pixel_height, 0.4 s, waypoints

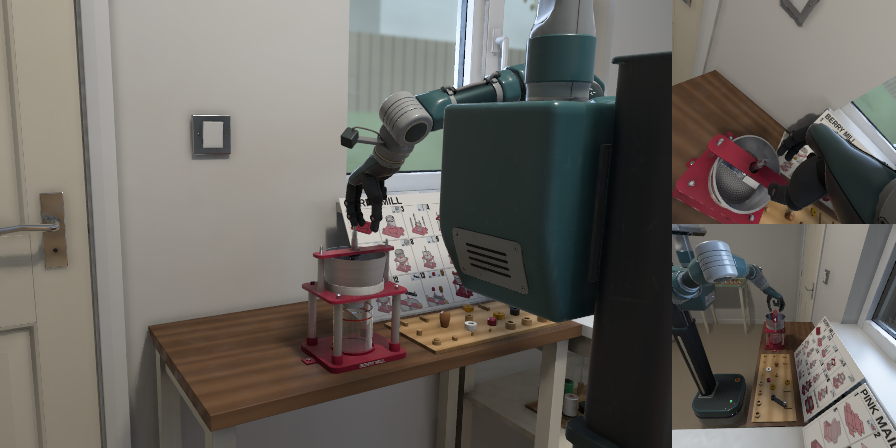R 60 187 1071, 5 100 5, -51 -2 86, 40, tips 15 19 125, 24 74 126, 6 74 126, -10 40 66, -21 39 59. Base. Camera 445, 0 18 98, 100 -2 0

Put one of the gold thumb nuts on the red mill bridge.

R365216268500500500501t500500500i500500500m500500500r500501500l500500500
